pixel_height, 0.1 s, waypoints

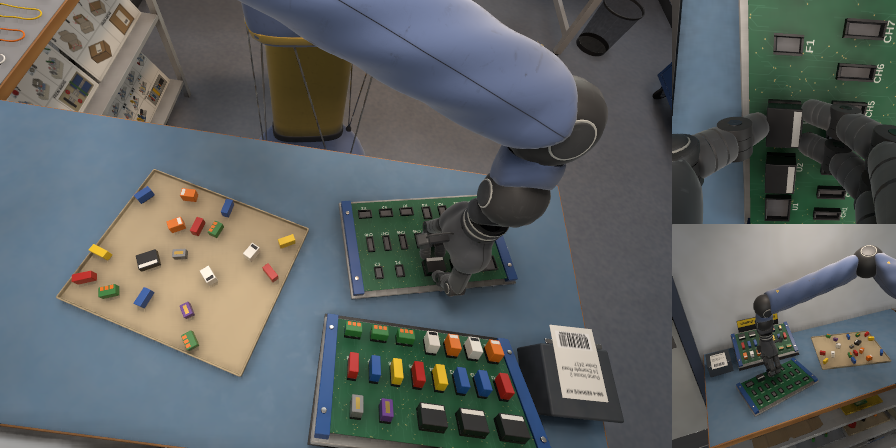R 246 604 215, 0 100 2, -11 -2 99, 24, tips 0 -24 176, 15 23 178, -15 23 178. Camera 657, 8 90 43, 100 -9 0

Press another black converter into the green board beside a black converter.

R433265039498499501486t500519493i500484495m500484495
